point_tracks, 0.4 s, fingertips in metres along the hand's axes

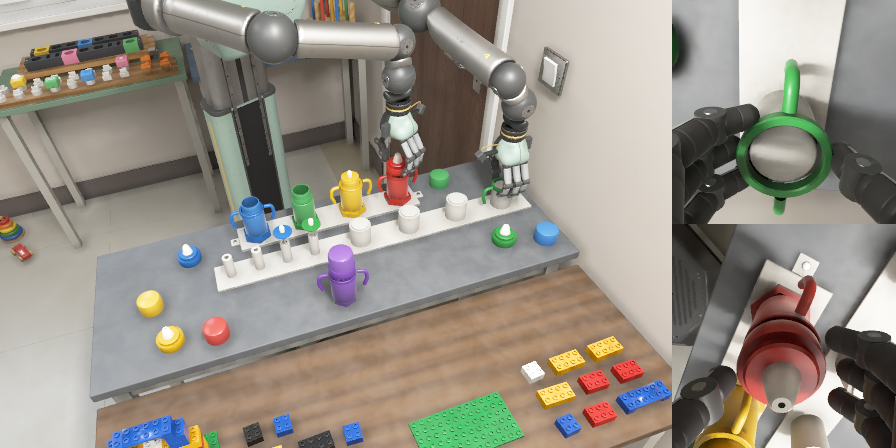R 158 -160 1330, 7 75 66, 74 41 -54, 65, tips 0 -41 145, 23 35 146, 0 42 147, -23 37 146. L 430 -103 1331, 7 73 68, -29 -64 71, 53, tips 0 36 144, 23 -24 145, 0 -34 146, -23 -27 146. Base. Camera 933, -7 -73 -68
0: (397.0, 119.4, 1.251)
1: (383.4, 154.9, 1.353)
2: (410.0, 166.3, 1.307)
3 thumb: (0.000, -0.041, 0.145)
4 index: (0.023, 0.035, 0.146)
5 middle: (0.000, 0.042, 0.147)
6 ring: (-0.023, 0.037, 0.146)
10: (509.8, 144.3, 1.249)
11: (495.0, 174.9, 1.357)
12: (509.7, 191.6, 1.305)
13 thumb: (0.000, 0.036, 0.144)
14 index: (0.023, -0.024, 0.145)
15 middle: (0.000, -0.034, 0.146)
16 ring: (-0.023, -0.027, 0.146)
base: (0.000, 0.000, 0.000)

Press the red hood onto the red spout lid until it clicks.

0: (374.0, 116.3, 1.181)
1: (358.1, 151.3, 1.293)
2: (392.9, 168.4, 1.230)
3 thumb: (0.000, -0.055, 0.145)
4 index: (0.023, 0.053, 0.147)
5 middle: (0.000, 0.057, 0.147)
6 ring: (-0.023, 0.052, 0.147)
10: (509.7, 144.3, 1.249)
11: (496.4, 176.5, 1.352)
12: (508.2, 189.9, 1.310)
13 thumb: (0.000, -0.010, 0.125)
14 index: (0.023, -0.002, 0.137)
15 middle: (0.000, 0.000, 0.135)
16 ring: (-0.023, 0.001, 0.134)
